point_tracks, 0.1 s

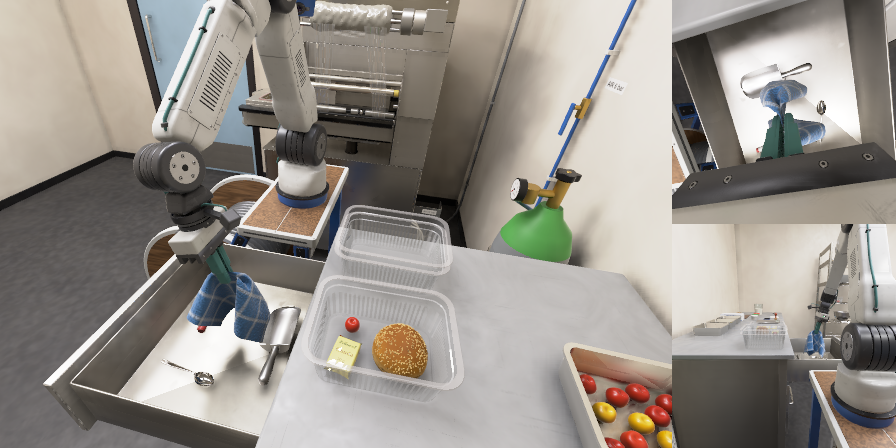R -212 98 610, 21 84 51, -22 55 -81, 4. Camera 655, 5 -83 -56
0: (197.7, 221.6, 0.549)
1: (227.6, 269.8, 0.620)
2: (221.4, 278.1, 0.600)

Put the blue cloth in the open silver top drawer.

0: (202.5, 245.8, 0.580)
1: (230.6, 288.9, 0.651)
2: (224.2, 298.3, 0.630)
